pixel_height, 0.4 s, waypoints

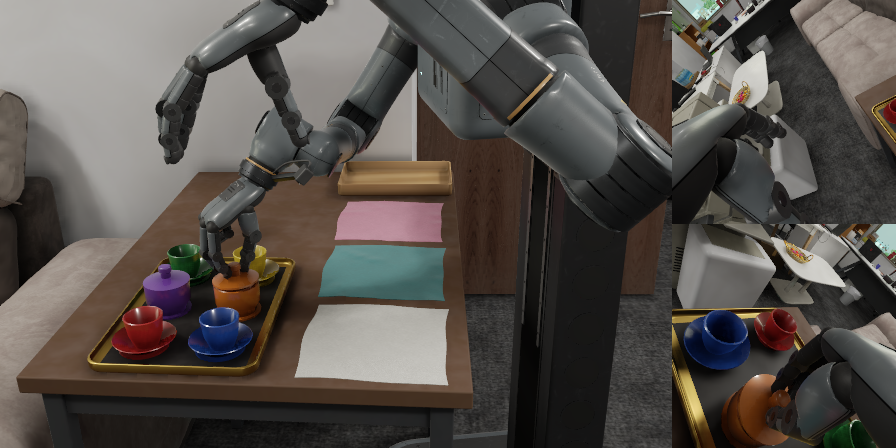R -183 500 1056, -1 100 -1, -89 -1 -45, 11, tips 17 29 124, 25 59 125, 6 55 124, -14 43 56. L -103 196 701, 0 100 0, 100 0 9, 96, tips 17 13 122, 29 -106 123, 6 -107 125, -18 -107 121. Base. Camera 584, -2 38 92, 100 4 0

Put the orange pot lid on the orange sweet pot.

R232269077500500500489t502512497i499493498m500497499r500500500 L237137389 B500500500
